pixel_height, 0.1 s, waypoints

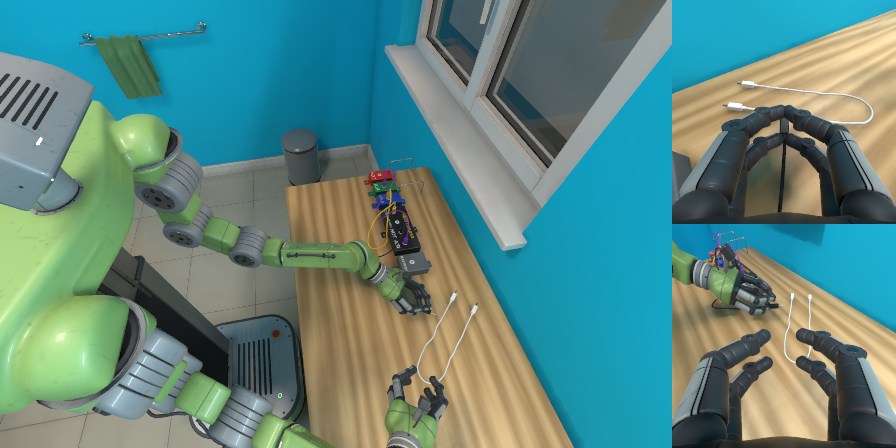R 160 751 123, 39 54 75, 89 0 -46, 27, tips 18 -22 147, 18 21 146, -18 22 147, -18 -22 147. L 222 857 339, 77 50 -38, -46 4 -89, 0, tips 18 5 146, 18 -4 146, -18 -8 144, -18 9 144. Base. Camera 924, -3 80 60, 100 3 0

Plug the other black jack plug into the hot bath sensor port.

R418381173500500500499t500500500i500500500m500500500r500500500 L403293127530516492500t500470479i500542466m500537473r500463473 B500500500
